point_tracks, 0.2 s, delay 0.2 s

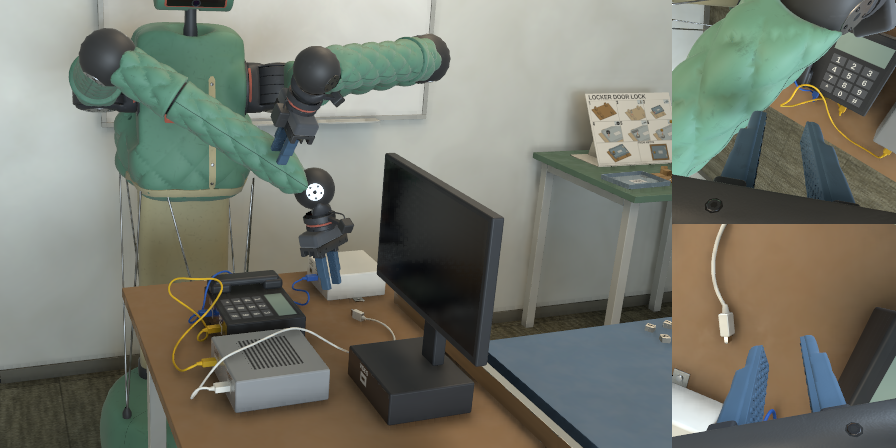R -11 124 1894, 17 96 24, -57 29 -76, 27. L -111 -143 1743, -37 67 64, 33 74 -59, 29. Base. Camera 828, 5 -95 -32
0: (320.4, 227.3, 1.866)
1: (336.2, 276.5, 1.912)
2: (323.7, 283.9, 1.876)
10: (299.5, 105.5, 1.666)
11: (282.7, 159.7, 1.729)
12: (275.6, 142.7, 1.757)
base: (0.000, 0.000, 0.000)

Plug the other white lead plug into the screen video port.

0: (344.3, 229.8, 1.931)
1: (354.7, 279.4, 1.973)
2: (339.9, 284.4, 1.941)
10: (303.6, 131.7, 1.667)
11: (280.4, 178.4, 1.740)
12: (270.8, 158.6, 1.758)
